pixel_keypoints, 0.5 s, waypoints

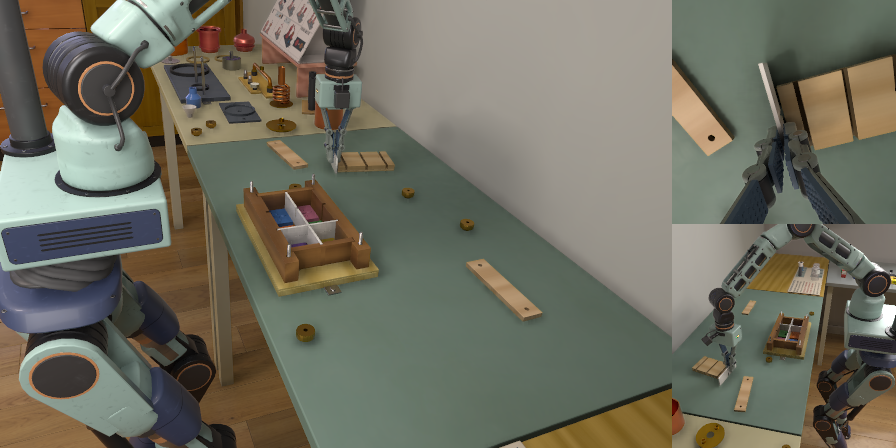R -5 -168 1305, -6 86 51, 98 -5 21, 3. Base. Camera 564, 6 -86 -51

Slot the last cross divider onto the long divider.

R500287467493363470501363468
